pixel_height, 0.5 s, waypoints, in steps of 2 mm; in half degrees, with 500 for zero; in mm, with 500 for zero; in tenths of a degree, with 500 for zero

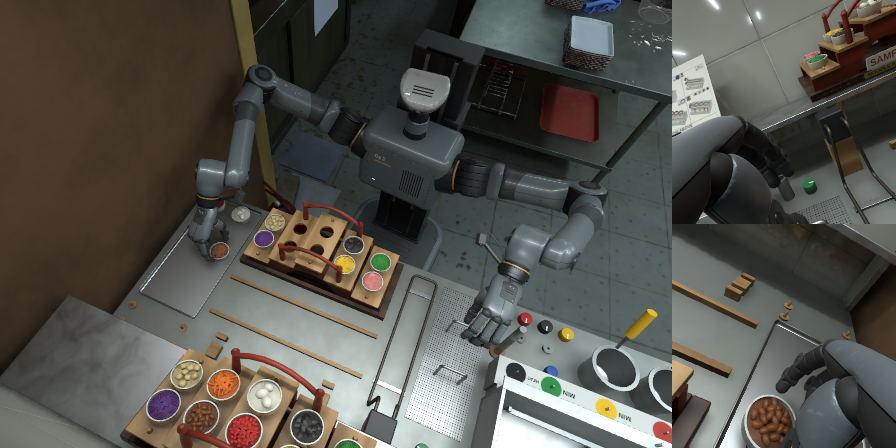R -311 1042 594, 16 98 -6, -51 3 -86, 38, tips 17 9 124, 27 83 125, 6 44 75, -13 40 66. L 318 889 314, -38 88 -30, 25 41 88, 36, tips 17 -20 124, 26 -73 125, 6 -73 125, -15 -73 121. Base. Camera 1869, 2 84 55, 100 -3 0

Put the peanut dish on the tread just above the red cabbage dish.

R217249407500501501494t500504500i499495500m500500500r500500500 L469326490500500500499t500500500i500499500m500500500r500500500 B500500500
